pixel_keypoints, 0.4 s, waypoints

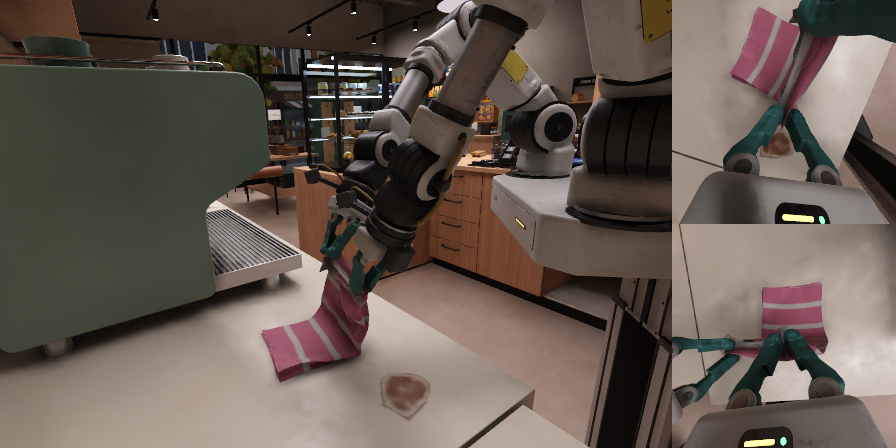R -8 44 598, -41 90 -13, -56 -14 82, 2. L 40 89 530, -34 81 47, 81 -1 59, 3. Camera 364, -5 -96 -28

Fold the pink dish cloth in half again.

R519446501494541505489538498 L554492500529588502515591497
